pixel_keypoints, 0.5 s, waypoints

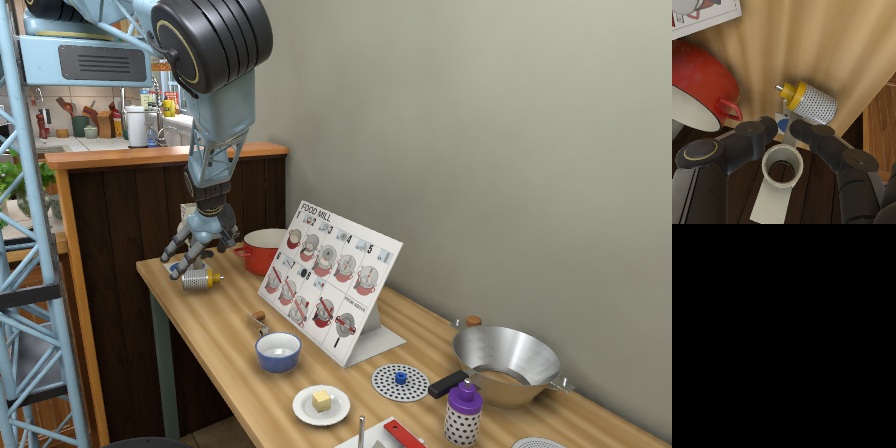R -329 69 1193, -15 61 78, -80 39 -46, 11, tips 0 -18 176, 30 125 157, 0 16 178, -30 124 157. Camera 592, 3 -95 -30

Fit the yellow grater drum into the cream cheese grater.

R382488524389525524372538509t500487500i500500500m500514500r500500500
